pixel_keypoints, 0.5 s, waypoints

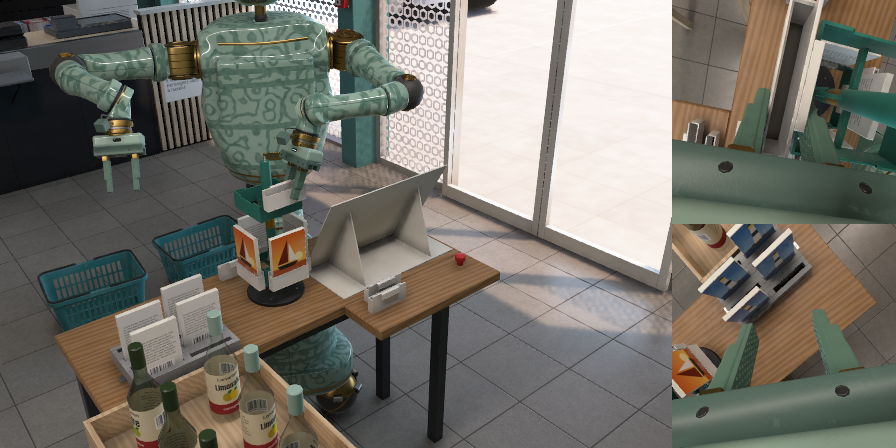R -500 -88 1581, 9 100 -2, -99 9 -11, 49. L -112 -79 1674, -28 94 21, -62 -34 71, 26. Base. Camera 1772, -3 -89 -46

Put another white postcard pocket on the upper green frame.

R284367500 L466390511448455509457462512 B500500500
